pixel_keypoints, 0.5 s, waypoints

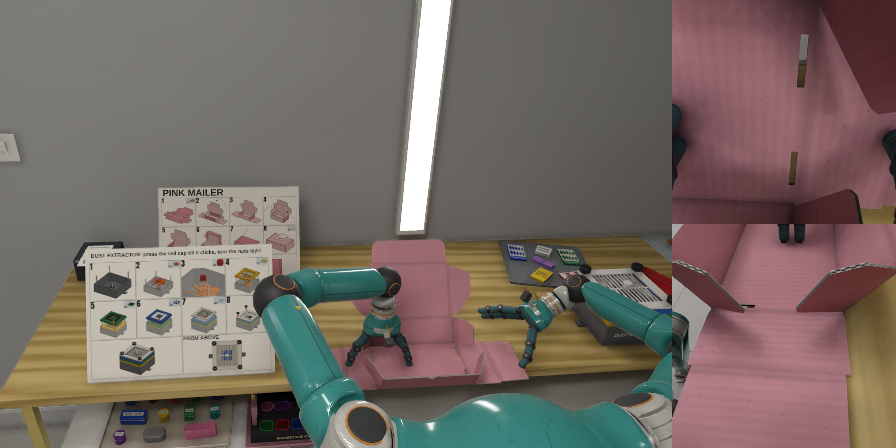R 411 294 1355, -82 56 9, -22 -46 86, 126, tips 0 -101 127, 12 101 130, -12 101 130. L 108 339 1332, -2 88 48, -99 3 -10, 126, tips 0 75 145, 12 -74 147, -12 -74 147. Base. Camera 944, 3 -88 -48

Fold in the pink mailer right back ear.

R693645517666706511639651509t500499499i500500500m500501499 L545649504514708504568703503t500489504i500505502m500507503 B500500500
